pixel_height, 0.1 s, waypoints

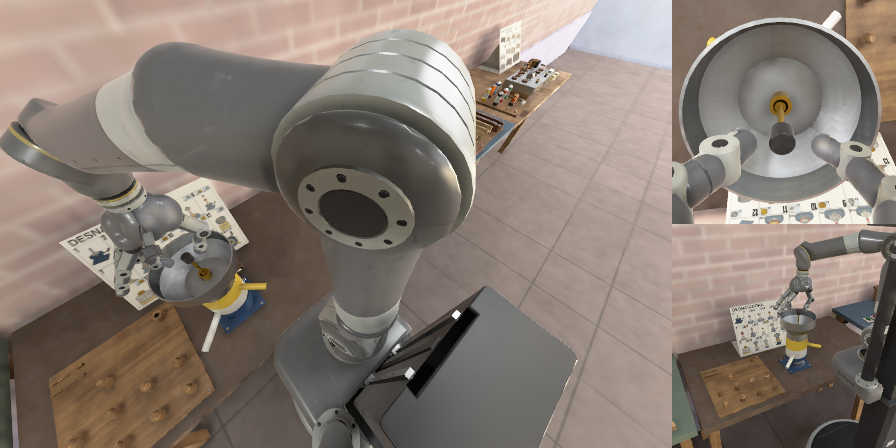R -347 446 246, -3 100 -2, -84 -4 -54, 43, tips 0 -34 176, 30 114 165, 0 32 178, -30 114 166. Base. Camera 793, 0 80 59, 100 0 0

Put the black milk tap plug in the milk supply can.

R170242396500499499532t500484500i500509493m500515500r500511492 B500500500
